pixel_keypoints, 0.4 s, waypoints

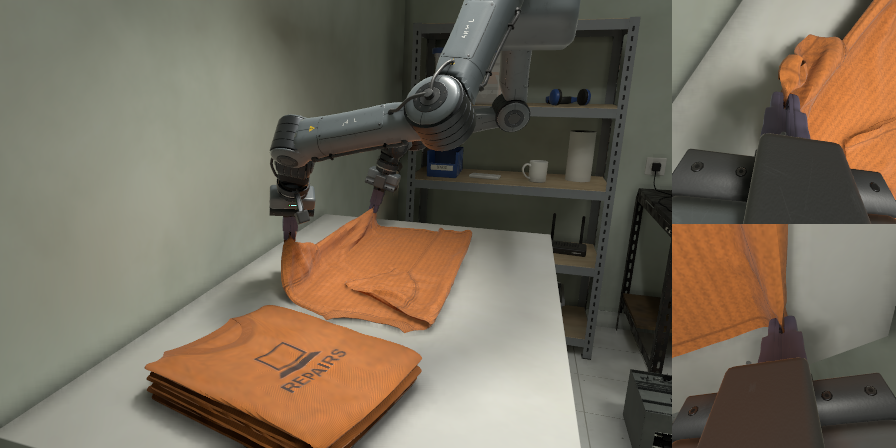R 119 -50 1676, -27 90 34, -91 -35 23, 3. L -106 19 1218, -12 71 70, 99 2 15, 4. Base. Camera 459, 1 -97 -26

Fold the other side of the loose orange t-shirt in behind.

R556421494544475497540472495 L470437475473497479466496482 B500500500
